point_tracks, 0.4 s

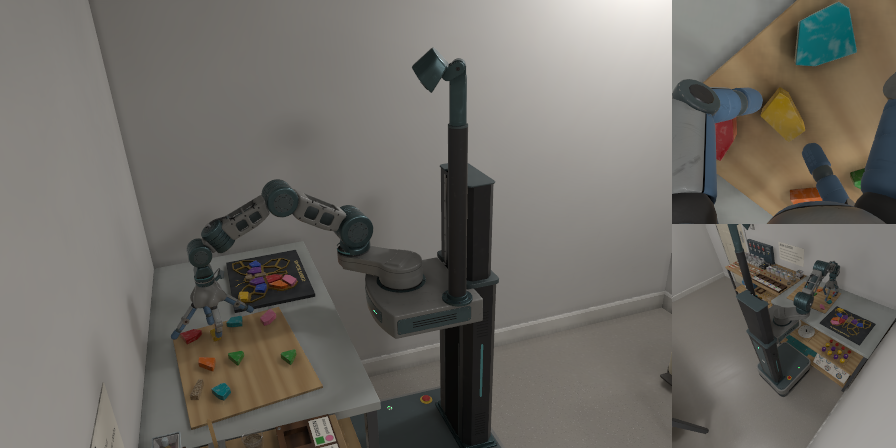R -384 323 1793, 8 91 41, 49 32 -81, 60, tips 0 -40 158, 124 0 138, 0 40 158, -124 0 138. Base. Camera 1042, -8 -91 -41
0: (206.6, 292.6, 1.744)
1: (209.4, 319.4, 1.826)
2: (217.3, 331.3, 1.760)
3: (0.000, -0.040, 0.158)
4: (0.124, 0.000, 0.138)
5: (0.000, 0.040, 0.158)
6: (-0.124, 0.000, 0.138)
base: (0.000, 0.000, 0.000)

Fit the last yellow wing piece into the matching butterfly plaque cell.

0: (207.2, 294.3, 1.747)
1: (210.3, 321.6, 1.825)
2: (217.4, 332.3, 1.766)
3: (0.000, -0.034, 0.158)
4: (0.124, 0.000, 0.139)
5: (0.000, 0.034, 0.158)
